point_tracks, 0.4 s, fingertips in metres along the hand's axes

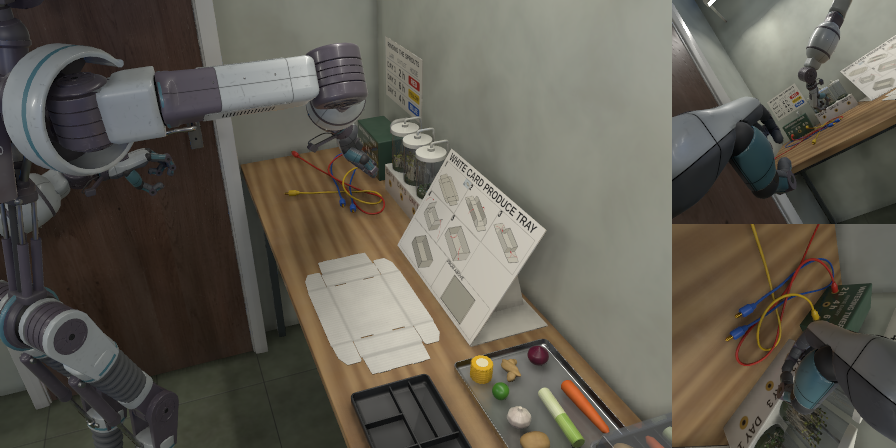R 121 -143 1775, 72 69 3, 1 -4 100, 0, tips 24 51 133, 27 70 136, 9 54 93. L -499 -130 1791, 71 44 56, -62 77 18, 16, tips 24 -32 133, 26 -84 135, 8 -54 93. Base. Camera 1730, -6 -85 -53
0: (346.7, 146.2, 1.772)
1: (376.3, 174.4, 1.765)
2: (375.8, 174.6, 1.785)
3 thumb: (0.024, 0.051, 0.133)
4 index: (0.027, 0.070, 0.136)
5 middle: (0.009, 0.054, 0.093)
10: (131.2, 159.3, 1.724)
11: (163.8, 184.0, 1.795)
12: (170.7, 174.6, 1.788)
13 thumb: (0.024, -0.032, 0.133)
14 index: (0.026, -0.084, 0.135)
15 middle: (0.008, -0.054, 0.093)
base: (0.000, 0.000, 0.000)

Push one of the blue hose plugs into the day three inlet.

0: (351.5, 153.3, 1.770)
1: (382.3, 180.0, 1.779)
2: (380.2, 180.7, 1.799)
3 thumb: (0.025, 0.057, 0.131)
4 index: (0.028, 0.064, 0.133)
5 middle: (0.009, 0.053, 0.089)
10: (131.2, 159.3, 1.725)
11: (163.9, 184.0, 1.795)
12: (170.7, 174.6, 1.788)
14 index: (0.026, -0.083, 0.134)
